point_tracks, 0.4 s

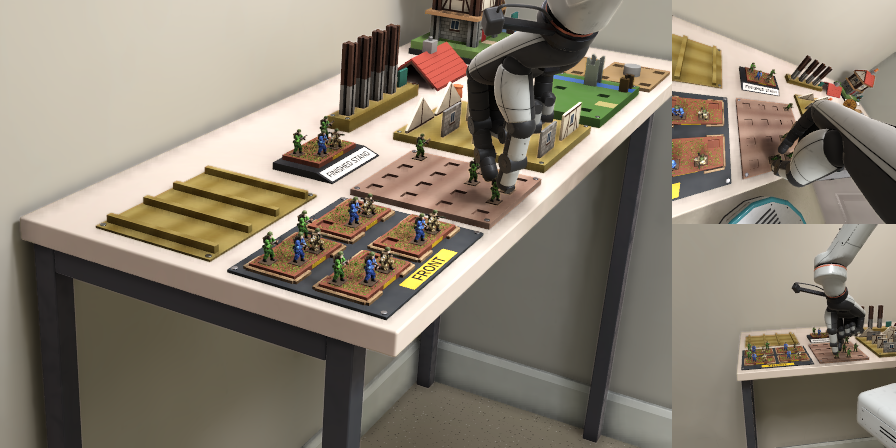R 190 -64 1312, -2 93 37, -37 -35 86, 4, tips 22 48 177, 23 84 178, 8 62 105, -14 57 94, -30 55 85. Camera 501, 5 -92 -40
0: (505.3, 68.2, 1.268)
1: (502.5, 171.9, 1.302)
2: (492.3, 165.6, 1.322)
3: (0.022, 0.048, 0.177)
4: (0.023, 0.084, 0.178)
5: (0.008, 0.062, 0.105)
6: (-0.014, 0.057, 0.094)
7: (-0.030, 0.055, 0.085)

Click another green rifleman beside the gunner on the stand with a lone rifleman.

0: (504.8, 74.6, 1.271)
1: (500.8, 177.3, 1.306)
2: (492.4, 171.9, 1.324)
3: (0.022, 0.056, 0.177)
4: (0.023, 0.078, 0.178)
6: (-0.014, 0.057, 0.093)
